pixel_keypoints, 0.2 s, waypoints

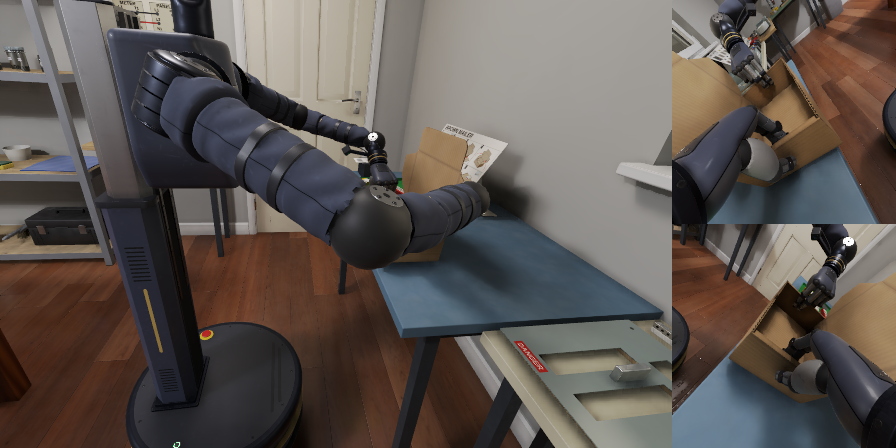R 190 53 768, -10 81 58, -21 -59 78, 5, tips 16 47 124, 24 67 125, 6 67 124, -10 43 55, -22 41 51. L 133 -56 988, -3 96 28, -23 -27 93, 5, tips 15 -32 124, 24 -52 125, 7 -52 126, -9 -40 57, -21 -40 52. Base. Camera 1182, 6 -90 -44

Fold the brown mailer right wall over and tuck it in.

R585462543575523545572517536t501511496i499495499m500494498r500500500l500500500 L546412534542466528544467538t501485496i499505498m499508496r499499499l500500500 B500500500
